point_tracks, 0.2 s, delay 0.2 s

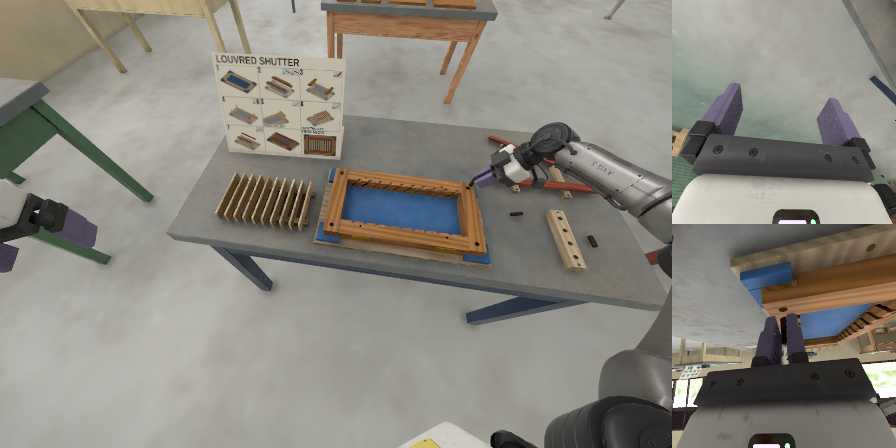R 433 -130 668, -49 36 79, -16 85 -49, 11. L -423 31 326, 0 50 86, 93 -31 18, 94. Base. Head -21 60. Camera 587, 0 -50 -87
0: (527.4, 155.0, 0.573)
1: (479.5, 175.4, 0.676)
2: (481.1, 183.3, 0.661)
10: (-92.6, 193.4, 0.222)
11: (88.1, 231.9, 0.336)
12: (-3.5, 257.6, 0.315)
base: (0.000, 0.000, 0.000)
head: (-0.364, 1.046)

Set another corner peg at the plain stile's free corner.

0: (524.7, 157.5, 0.582)
1: (477.8, 177.7, 0.683)
2: (479.2, 184.5, 0.670)
head: (-0.363, 1.046)
